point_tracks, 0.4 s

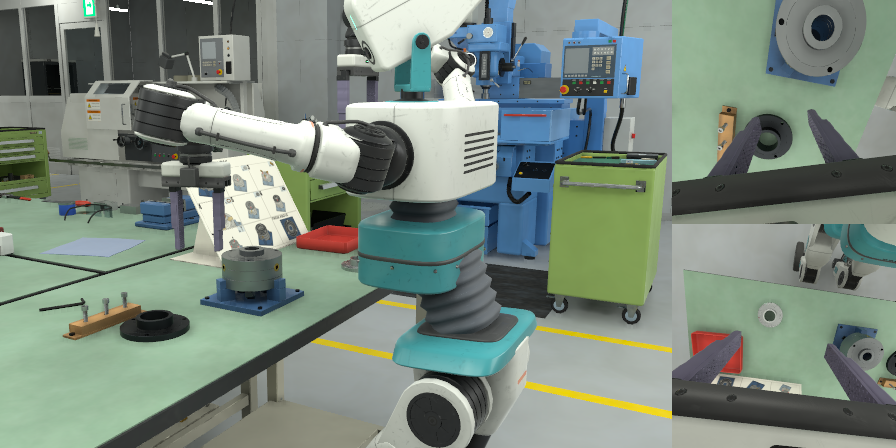R 54 -239 1632, 1 98 20, -50 17 -85, 128. L -277 40 1359, 0 98 19, 98 4 -19, 72. Base. Camera 1256, 0 -98 -20
0: (357.4, 74.2, 1.608)
1: (371.3, 123.3, 1.694)
2: (342.3, 126.2, 1.569)
10: (195.8, 184.1, 1.336)
11: (219.6, 243.8, 1.351)
12: (176.9, 241.9, 1.368)
base: (0.000, 0.000, 0.000)

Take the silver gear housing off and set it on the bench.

0: (357.4, 74.1, 1.608)
1: (371.3, 123.3, 1.694)
2: (342.3, 126.1, 1.569)
10: (236.1, 178.9, 1.412)
11: (258.3, 235.5, 1.425)
12: (218.1, 233.6, 1.446)
